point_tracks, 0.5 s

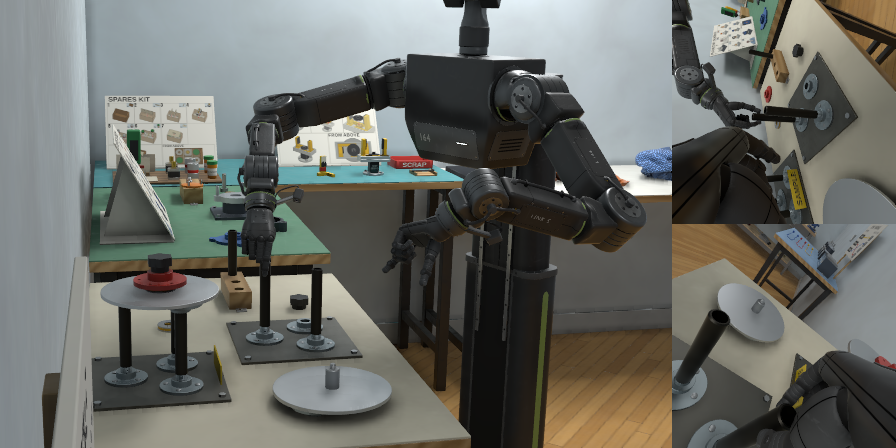R -139 87 1895, -2 98 22, 4 22 -98, 11, tips 16 23 104, 13 56 106, 6 38 58, -8 34 52, -18 34 47. L 121 89 1696, -48 86 -17, 60 18 -78, 61, tips 13 11 103, 13 -89 104, 5 -37 63, -8 -34 56, -18 -33 50. Base. Camera 649, 2 -98 -21
0: (264.7, 207.6, 1.869)
1: (264.6, 265.1, 1.911)
2: (264.1, 269.2, 1.880)
3: (0.016, 0.023, 0.104)
4: (0.013, 0.056, 0.106)
5: (0.006, 0.038, 0.058)
6: (-0.008, 0.034, 0.052)
7: (-0.018, 0.034, 0.047)
10: (434.7, 214.7, 1.716)
11: (418.9, 278.5, 1.664)
12: (388.8, 268.3, 1.727)
13: (0.013, 0.011, 0.103)
14: (0.013, -0.089, 0.104)
15: (0.005, -0.037, 0.063)
16: (-0.008, -0.034, 0.056)
17: (-0.018, -0.033, 0.050)
base: (0.000, 0.000, 0.000)

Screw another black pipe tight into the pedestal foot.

0: (264.7, 207.5, 1.870)
1: (264.5, 265.5, 1.907)
2: (264.1, 268.7, 1.884)
3: (0.000, 0.029, 0.105)
4: (0.028, 0.051, 0.106)
7: (-0.017, 0.034, 0.047)
10: (434.7, 214.8, 1.716)
11: (419.0, 278.6, 1.664)
12: (388.7, 268.3, 1.727)
13: (0.013, 0.010, 0.103)
16: (-0.009, -0.034, 0.056)
17: (-0.018, -0.032, 0.051)
